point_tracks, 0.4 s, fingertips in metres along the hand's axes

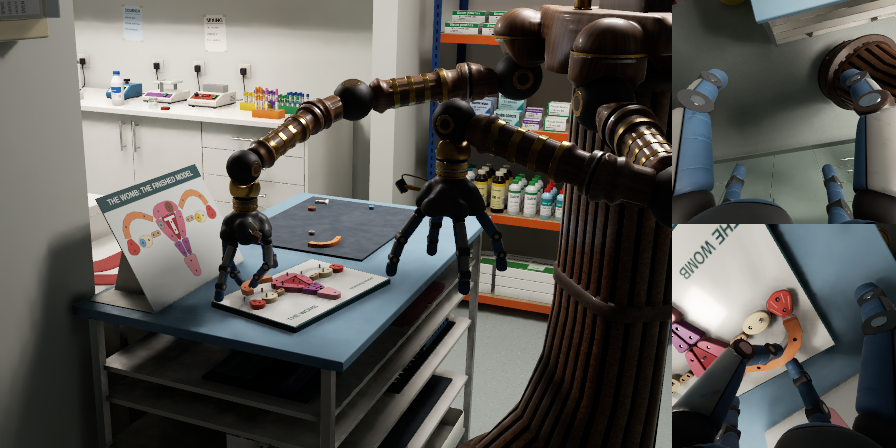R -214 137 2037, 0 96 29, -90 -13 42, 13, tips 0 -15 178, 125 0 172, 0 17 179, -126 0 173. L 216 81 1625, -1 96 29, -16 -28 95, 195, tips 0 110 179, 110 0 179, 0 -110 179, -110 0 179. Base. Camera 774, 1 -96 -29
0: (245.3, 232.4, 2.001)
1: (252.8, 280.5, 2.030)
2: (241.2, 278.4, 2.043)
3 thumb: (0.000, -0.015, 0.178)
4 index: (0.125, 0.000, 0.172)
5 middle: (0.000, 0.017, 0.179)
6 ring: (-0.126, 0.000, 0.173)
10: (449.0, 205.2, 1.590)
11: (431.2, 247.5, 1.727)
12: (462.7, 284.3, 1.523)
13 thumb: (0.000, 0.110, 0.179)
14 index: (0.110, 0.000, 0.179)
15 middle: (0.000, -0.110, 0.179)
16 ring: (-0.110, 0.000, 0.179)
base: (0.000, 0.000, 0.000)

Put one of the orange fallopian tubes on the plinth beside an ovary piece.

0: (245.5, 235.4, 2.006)
1: (250.0, 282.9, 2.036)
2: (243.0, 281.6, 2.045)
3 thumb: (0.000, -0.011, 0.176)
4 index: (0.126, 0.000, 0.172)
5 middle: (-0.001, 0.010, 0.176)
6 ring: (-0.126, 0.000, 0.172)
10: (449.0, 204.9, 1.591)
11: (431.2, 247.3, 1.727)
12: (462.7, 283.9, 1.523)
